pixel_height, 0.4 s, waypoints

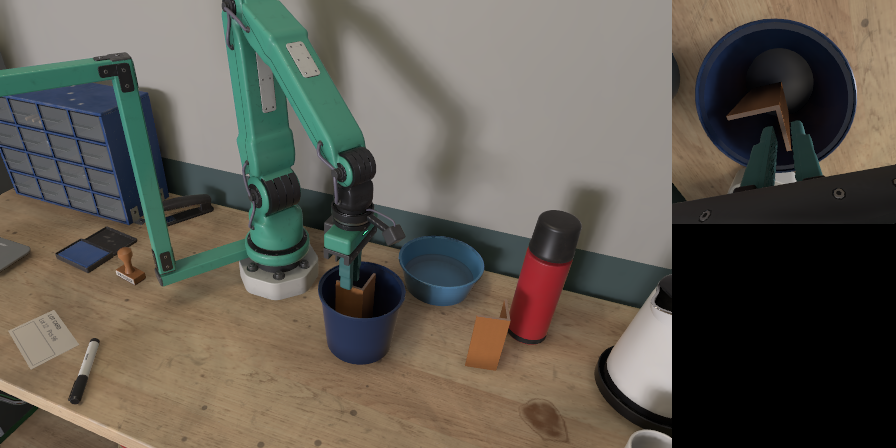R 33 565 678, 0 100 0, -47 0 -88, 17. Camera 712, 1 55 83, 100 -1 0

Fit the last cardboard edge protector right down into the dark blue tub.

R394265192500484500510
